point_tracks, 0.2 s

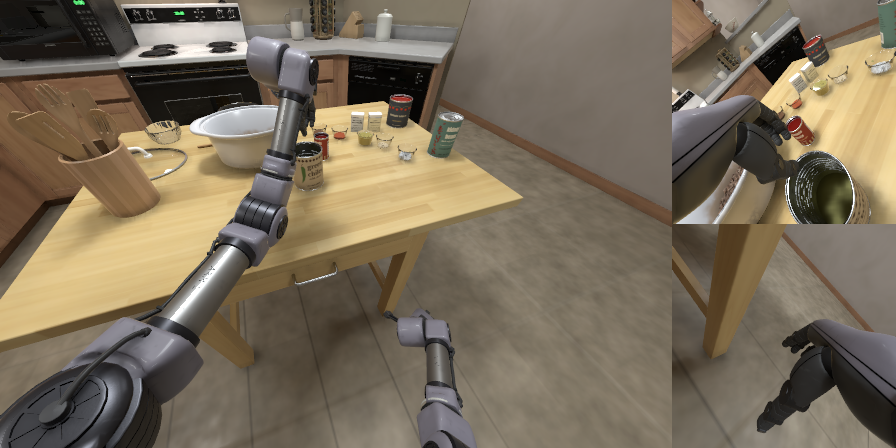R 274 373 811, 0 69 72, 74 -48 46, 96, tips 15 -12 123, 26 105 124, 5 106 125, -16 106 122, -40 102 103. L -86 -286 660, 3 59 81, -23 79 -57, 32, tips 15 -24 125, 23 -70 125, 5 -70 125, -13 -70 122, -33 -71 109. Base. Head 48 46. Camera 1196, 0 -69 -72
0: (419.9, 312.5, 0.724)
1: (401.1, 337.4, 0.784)
2: (419.9, 315.2, 0.838)
3: (0.015, -0.012, 0.123)
4: (0.026, 0.105, 0.124)
5: (0.005, 0.106, 0.125)
6: (-0.016, 0.106, 0.122)
7: (-0.040, 0.102, 0.103)
10: (299.1, 81.1, 0.563)
11: (303.1, 130.8, 0.645)
12: (308.4, 121.3, 0.674)
13: (0.015, -0.024, 0.125)
14: (0.023, -0.070, 0.125)
15: (0.005, -0.070, 0.125)
16: (-0.013, -0.070, 0.122)
17: (-0.033, -0.071, 0.109)
base: (0.000, 0.000, 0.000)
head: (0.839, 0.804)

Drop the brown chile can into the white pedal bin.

0: (419.8, 312.6, 0.724)
1: (401.0, 337.6, 0.784)
2: (419.8, 315.3, 0.838)
10: (301.3, 86.2, 0.573)
11: (305.0, 134.5, 0.655)
12: (310.0, 125.1, 0.684)
